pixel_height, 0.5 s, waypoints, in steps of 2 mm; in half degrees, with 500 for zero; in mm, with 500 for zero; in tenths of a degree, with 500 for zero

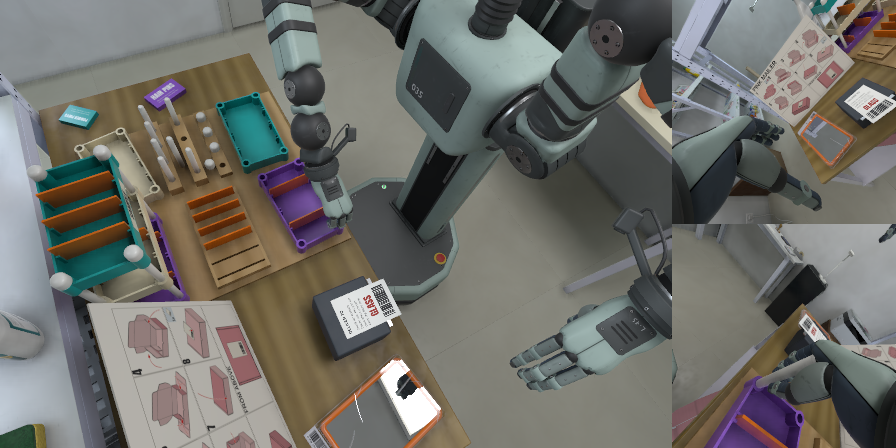R 61 697 359, 5 100 2, 45 0 -89, 3, tips 11 31 105, 18 50 106, 4 43 105, -10 42 102. L 299 458 71, 0 100 0, 84 0 54, 81, tips 13 10 103, 18 -89 104, 3 -89 105, -11 -90 102. Base. Camera 1576, 7 90 44, 100 -8 0

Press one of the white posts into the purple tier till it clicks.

R337218434500500500497t503505499i500495498m500500500r500500500 L547342559 B500500500
